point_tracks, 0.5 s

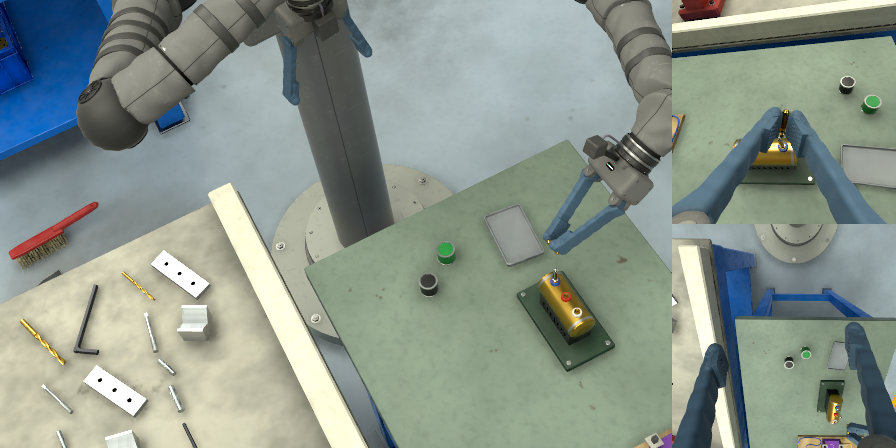R -13 -238 1607, 16 52 84, 81 -56 19, 124. L 338 26 1578, -59 73 35, -29 -59 75, 6. Camera 1575, -16 -52 -84
0: (312.6, 17.0, 1.507)
1: (288.7, 94.7, 1.594)
2: (363.5, 45.6, 1.621)
10: (610.2, 181.4, 1.536)
11: (552.7, 234.7, 1.587)
12: (560.3, 244.9, 1.568)

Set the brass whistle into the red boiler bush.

10: (619.1, 193.8, 1.559)
11: (559.8, 248.7, 1.575)
12: (572.3, 258.8, 1.560)
